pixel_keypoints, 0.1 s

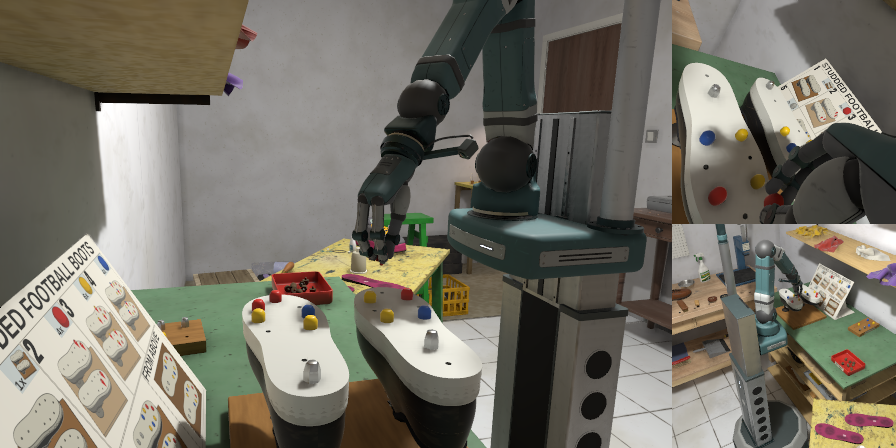R 67 39 687, -1 98 20, -67 14 -73, 8, tips 16 34 124, 24 58 125, 6 58 125. Base. Camera 409, 1 -98 -19

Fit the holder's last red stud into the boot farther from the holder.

R549413500550537494542541503t500511497i499496499m500494497 B500500500
